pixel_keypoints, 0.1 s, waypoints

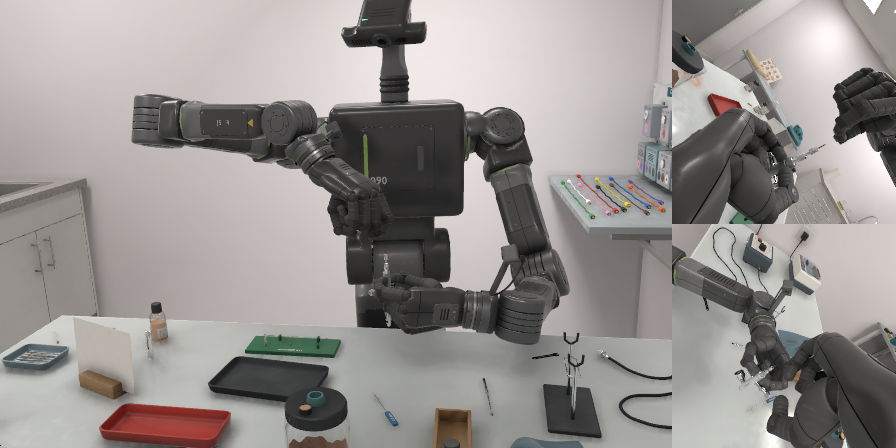R 41 27 979, 10 97 21, 85 3 -53, 9, tips 18 30 106, 18 64 108, 6 44 74, -10 40 66, -22 38 59. L 74 89 993, -70 -31 64, 71 -20 67, 0, tips 18 -35 106, 19 -55 108, 7 -45 63, -10 -43 56, -22 -42 51. Base. Camera 502, -4 -97 -24

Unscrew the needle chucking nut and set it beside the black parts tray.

R542417494539529494557530491t500500500i500501499m500500499r500501500l500500499 L604624500548578501540583501t502480488i505521482m500501500r500501501l501500500 B500500500
